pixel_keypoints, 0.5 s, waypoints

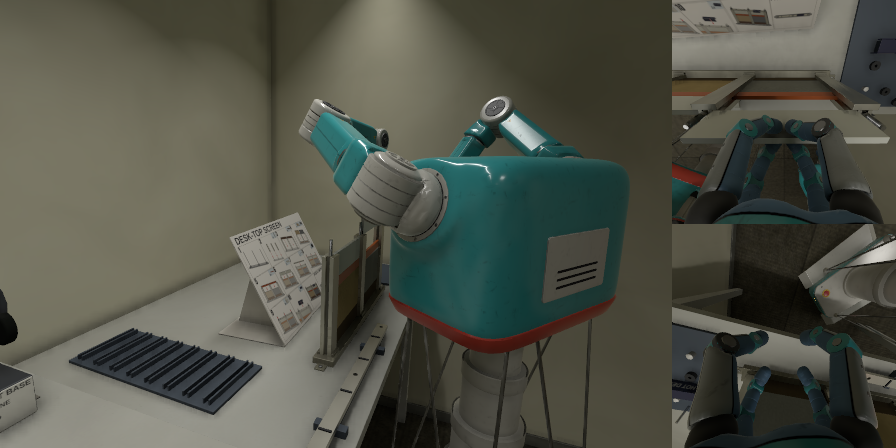R 303 118 1148, -3 98 20, -76 10 -64, 49, tips 0 -31 123, 32 0 123, 0 31 123, -31 0 123. L 110 -37 1109, -1 98 17, -41 -16 89, 9, tips 0 11 122, 12 0 122, 0 -11 121, -11 0 122. Base. Camera 477, 3 -98 -19

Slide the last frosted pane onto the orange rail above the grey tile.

R597499500599551497588557503t500500500i500500500m500500500r500500500 L536426501533483498536484505t500487492i479499486m501518489r520499487 B500500500
